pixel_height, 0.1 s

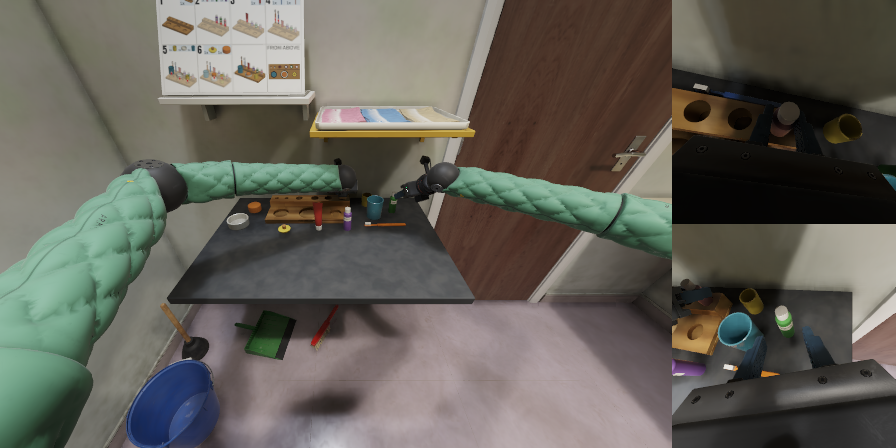R 258 400 762, -26 65 72, 94 0 34, 51. L 24 439 864, 0 64 77, 100 1 0, 29. Base. Head 0 34. Camera 513, 0 57 82, 100 0 0

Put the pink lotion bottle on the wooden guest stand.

R403194112500500500500 L341191071500500500491 B500500500
